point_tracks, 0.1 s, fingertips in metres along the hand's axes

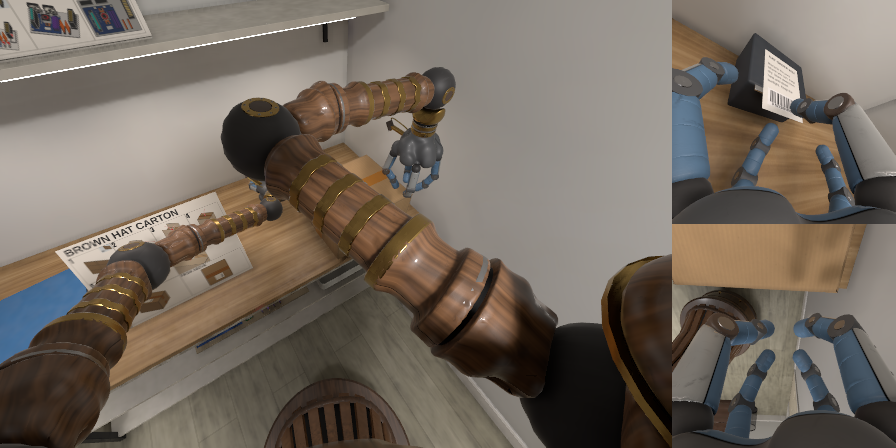R 214 -119 786, 0 62 78, 99 13 -10, 42, tips 0 -30 179, 30 0 179, 0 31 179, -31 0 179. L -264 -197 1131, -14 -51 85, -5 -85 -52, 30, tips 0 25 179, 84 0 179, 0 -25 179, -85 0 179. Base. Camera 846, 0 -62 -78
0: (415.6, 150.5, 0.692)
1: (395.5, 182.6, 0.789)
2: (416.2, 184.9, 0.783)
3 thumb: (0.000, -0.030, 0.179)
4 index: (0.030, 0.000, 0.179)
5 middle: (0.000, 0.031, 0.179)
6 ring: (-0.031, 0.000, 0.179)
10: (272.6, 189.0, 1.029)
11: (273.3, 172.4, 1.118)
12: (275.2, 183.2, 1.144)
13 thumb: (0.000, 0.025, 0.179)
14 index: (0.084, 0.000, 0.179)
15 middle: (0.000, -0.025, 0.179)
16 ring: (-0.085, 0.000, 0.179)
base: (0.000, 0.000, 0.000)

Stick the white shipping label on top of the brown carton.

0: (415.6, 150.5, 0.692)
1: (395.5, 182.6, 0.789)
2: (416.2, 185.0, 0.783)
10: (272.5, 186.9, 1.036)
11: (273.2, 170.6, 1.125)
12: (275.1, 181.3, 1.151)
13 thumb: (0.000, 0.024, 0.179)
14 index: (0.085, 0.000, 0.179)
15 middle: (0.000, -0.024, 0.179)
16 ring: (-0.084, 0.000, 0.179)
